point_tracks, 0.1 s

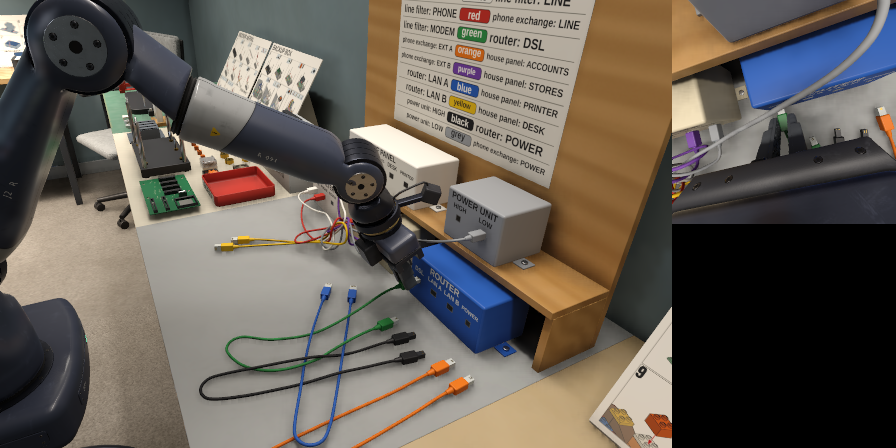R 112 87 747, 38 71 60, 45 43 -78, 13. Base. Camera 486, 1 -88 -48
0: (380.5, 224.8, 0.675)
1: (398.4, 271.7, 0.759)
2: (409.8, 282.2, 0.734)
base: (0.000, 0.000, 0.000)

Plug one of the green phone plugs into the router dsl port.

0: (384.0, 223.3, 0.677)
1: (404.0, 272.0, 0.757)
2: (411.0, 278.3, 0.741)
